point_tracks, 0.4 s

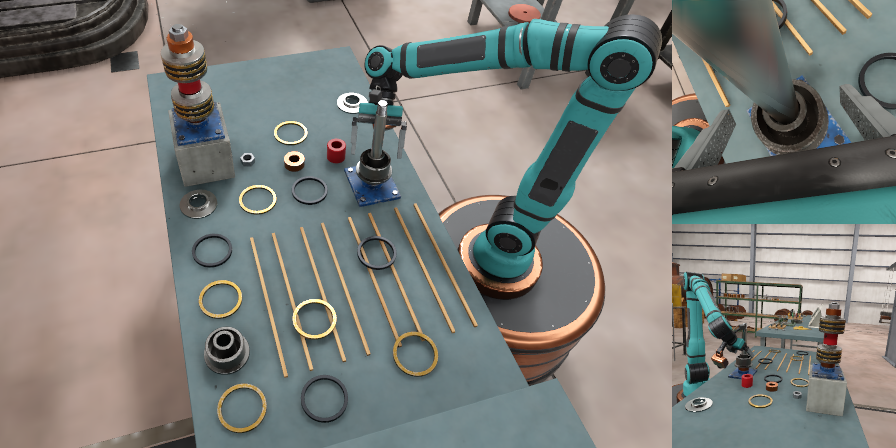R 106 -188 1411, -9 99 11, -100 -9 2, 110. Camera 1111, 4 -62 -79
0: (380.0, 104.5, 1.399)
1: (400.2, 153.3, 1.410)
2: (350.8, 148.8, 1.413)

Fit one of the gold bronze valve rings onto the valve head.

0: (371.7, 85.7, 1.408)
1: (394.0, 133.4, 1.424)
2: (344.8, 131.3, 1.421)
